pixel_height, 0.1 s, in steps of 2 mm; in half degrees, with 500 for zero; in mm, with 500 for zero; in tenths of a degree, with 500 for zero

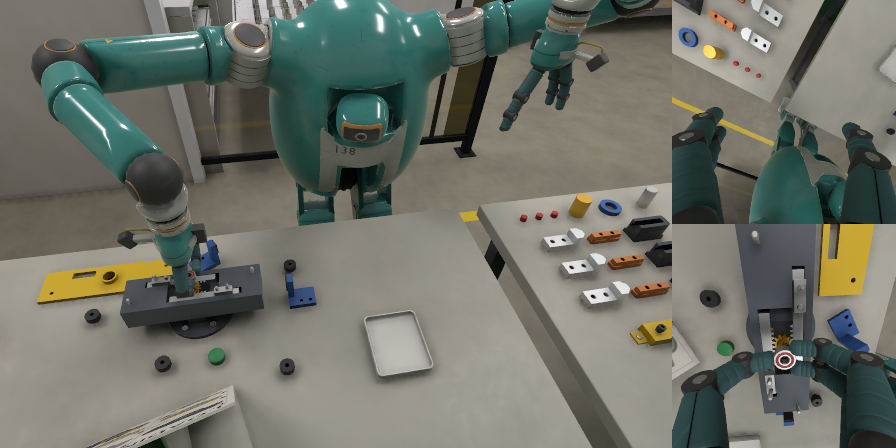R -246 600 463, -3 100 5, -19 -6 98, 13, tips 0 -17 129, 12 13 131, -12 13 131. L 369 396 702, 0 100 -1, -81 -1 -59, 126, tips 0 75 145, 12 -74 147, -12 -74 147. Base. Camera 1548, 1 70 71, 100 -2 0

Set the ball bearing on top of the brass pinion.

R190280471500500500487t500504498i500496499m500497499 L531110576 B500500500
